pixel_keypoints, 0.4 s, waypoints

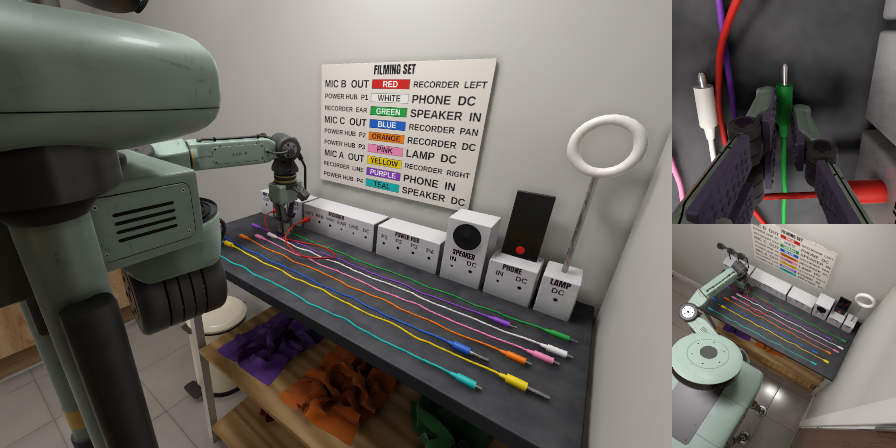R -150 10 995, -4 89 45, 62 -33 71, 10. Base. Camera 1252, 3 -93 -37

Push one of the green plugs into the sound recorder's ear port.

R449435483448493488453489480 B500500500
